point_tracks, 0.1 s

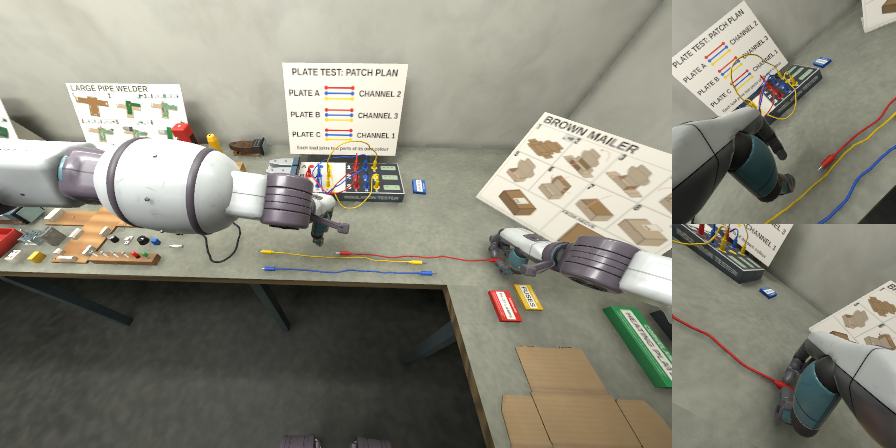R 466 107 653, 4 59 81, 4 -81 58, 0, tips 24 44 132, 27 68 134, 9 54 83. L -38 26 615, -2 65 76, -24 74 -63, 14, tips 21 -34 153, 23 -83 155, 8 -54 93. Base. Camera 1353, 0 -63 -78
0: (521.0, 237.8, 0.556)
1: (496.2, 262.8, 0.647)
2: (493.6, 256.6, 0.659)
3: (0.024, 0.044, 0.132)
4: (0.027, 0.068, 0.134)
5: (0.009, 0.054, 0.083)
10: (320.0, 201.0, 0.523)
11: (319.4, 237.4, 0.604)
12: (322.9, 227.9, 0.625)
13: (0.021, -0.034, 0.153)
14: (0.023, -0.083, 0.155)
15: (0.008, -0.054, 0.093)
base: (0.000, 0.000, 0.000)

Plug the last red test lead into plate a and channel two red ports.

0: (524.5, 234.4, 0.545)
1: (499.0, 260.4, 0.637)
2: (496.3, 254.1, 0.648)
3: (0.026, 0.056, 0.127)
4: (0.030, 0.057, 0.128)
5: (0.009, 0.054, 0.080)
10: (320.1, 201.0, 0.523)
11: (319.5, 237.4, 0.604)
12: (323.0, 227.9, 0.626)
